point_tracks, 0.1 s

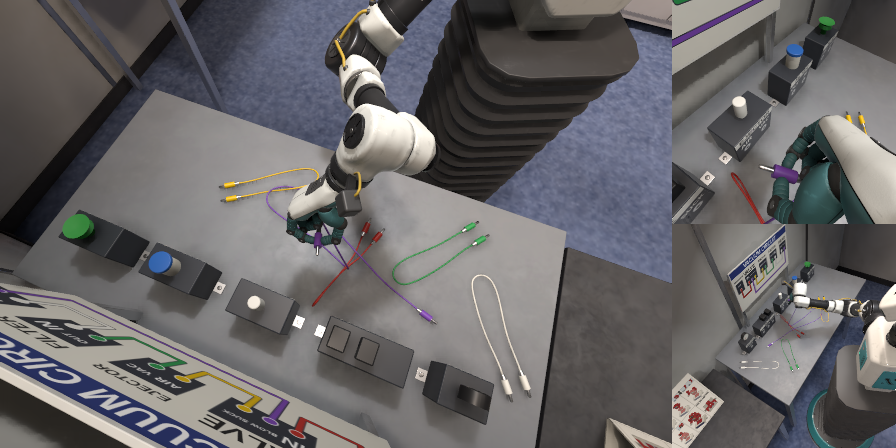R -30 34 543, 12 72 68, -97 -6 24, 3, tips 19 34 106, 18 58 108, 7 45 63, -10 43 56, -22 42 51. Base. Camera 718, 0 -35 -94
0: (305.3, 188.2, 0.461)
1: (324.2, 242.9, 0.540)
2: (312.0, 241.9, 0.546)
3: (0.019, 0.034, 0.106)
4: (0.018, 0.058, 0.108)
5: (0.007, 0.045, 0.063)
6: (-0.010, 0.043, 0.056)
7: (-0.022, 0.042, 0.051)
base: (0.000, 0.000, 0.000)

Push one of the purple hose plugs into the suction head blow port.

0: (304.2, 188.2, 0.462)
1: (322.5, 242.8, 0.541)
2: (311.8, 241.9, 0.546)
3: (0.019, 0.038, 0.104)
4: (0.019, 0.052, 0.105)
6: (-0.011, 0.044, 0.055)
base: (-0.005, -0.017, 0.000)
